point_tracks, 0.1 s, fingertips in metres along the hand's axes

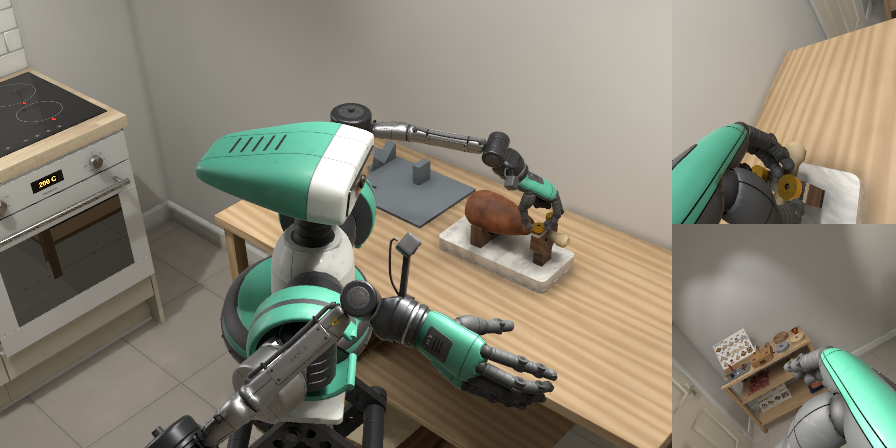R 245 165 1144, 92 14 36, 26 46 -85, 96, tips 15 -12 123, 21 106 124, 4 106 125, -13 107 122, -28 104 102. L 467 0 2034, 6 82 56, -100 5 3, 30, tips 16 -24 124, 24 -70 125, 6 -69 125, -10 -40 64, -22 -39 57. Base. Camera 1325, -6 -83 -56
0: (442.8, 341.3, 1.101)
1: (505.2, 325.0, 1.193)
2: (544.8, 377.3, 1.094)
3 thumb: (0.015, -0.012, 0.123)
4 index: (0.021, 0.106, 0.124)
5 middle: (0.004, 0.106, 0.125)
6 ring: (-0.013, 0.107, 0.122)
7 little: (-0.028, 0.104, 0.102)
10: (541.6, 178.8, 1.966)
11: (526.8, 223.7, 2.035)
12: (548.7, 222.7, 2.033)
13 thumb: (0.016, -0.024, 0.124)
14 index: (0.024, -0.070, 0.125)
15 middle: (0.006, -0.069, 0.125)
16 ring: (-0.010, -0.040, 0.064)
17 little: (-0.022, -0.039, 0.057)
base: (0.000, 0.000, 0.000)

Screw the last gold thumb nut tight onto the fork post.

0: (443.1, 340.7, 1.101)
1: (505.5, 324.4, 1.193)
2: (545.1, 376.7, 1.095)
10: (541.4, 179.1, 1.969)
11: (528.4, 226.5, 2.029)
12: (546.6, 220.6, 2.044)
16 ring: (-0.010, -0.040, 0.066)
17 little: (-0.021, -0.040, 0.057)
